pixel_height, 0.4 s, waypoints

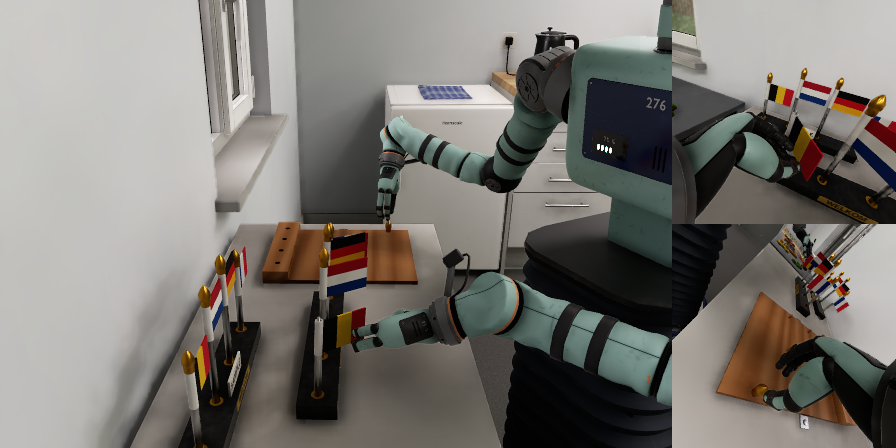R 124 535 1358, 0 100 -1, -42 -1 -91, 31, tips 13 18 104, 20 61 105, 5 61 105. L 38 472 722, -50 53 68, 80 0 60, 13, tips 12 -26 105, 18 -52 105, 4 -52 105. Base. Camera 589, 0 38 92, 100 1 0

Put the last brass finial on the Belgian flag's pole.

R388213048501500500501t500500500i500500500 L365332116500500500499t500499500m500500500 B500500500
